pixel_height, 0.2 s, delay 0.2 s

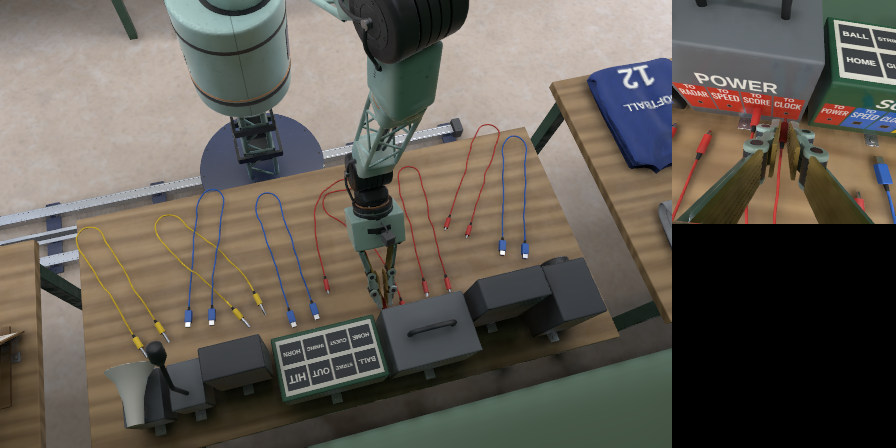R 144 1239 326, 15 77 -62, -97 0 -24, 11. Base. Camera 1302, 2 92 38, 100 -2 0

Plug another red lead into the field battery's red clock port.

R384303064500500500489 B500500500
